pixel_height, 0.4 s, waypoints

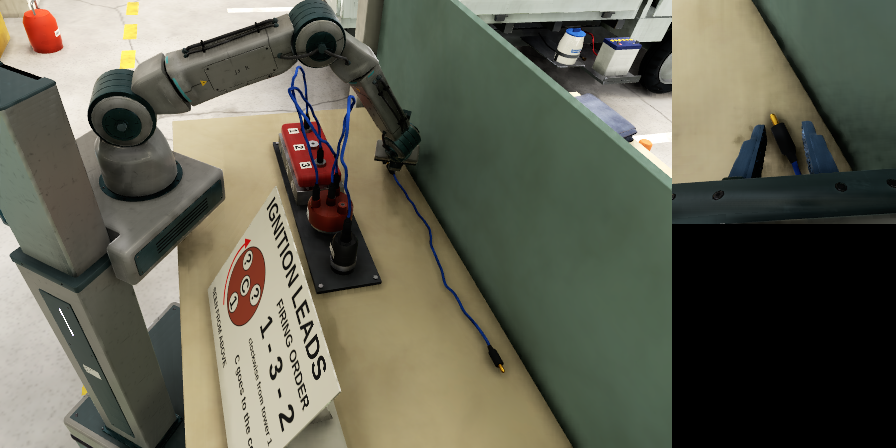R 218 799 1127, 8 75 66, 99 0 -12, 35. Base. Camera 839, 5 68 73, 100 -7 0

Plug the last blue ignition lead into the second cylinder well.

R391166016500500500500 B500500500
